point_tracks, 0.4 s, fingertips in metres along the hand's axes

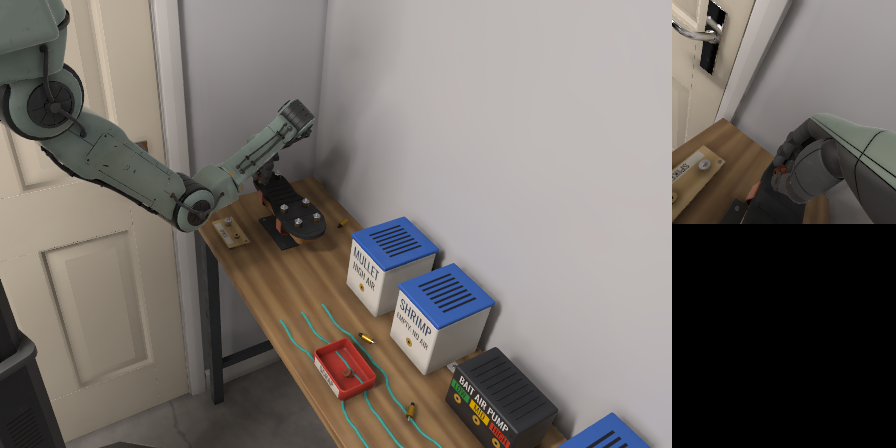R -197 -128 1581, -9 78 62, -55 -56 62, 9, tips 20 42 148, 31 70 149, 8 71 149, -13 50 69. Base. Camera 1014, 9 -78 -62
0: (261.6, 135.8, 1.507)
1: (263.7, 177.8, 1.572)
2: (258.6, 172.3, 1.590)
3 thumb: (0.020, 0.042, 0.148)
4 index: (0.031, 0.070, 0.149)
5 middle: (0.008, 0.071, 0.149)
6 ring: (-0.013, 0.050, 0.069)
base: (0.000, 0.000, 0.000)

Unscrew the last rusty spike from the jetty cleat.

0: (261.5, 135.3, 1.507)
1: (263.3, 177.1, 1.573)
2: (258.5, 172.0, 1.590)
3 thumb: (0.020, 0.041, 0.148)
4 index: (0.031, 0.071, 0.149)
5 middle: (0.008, 0.072, 0.149)
6 ring: (-0.013, 0.051, 0.068)
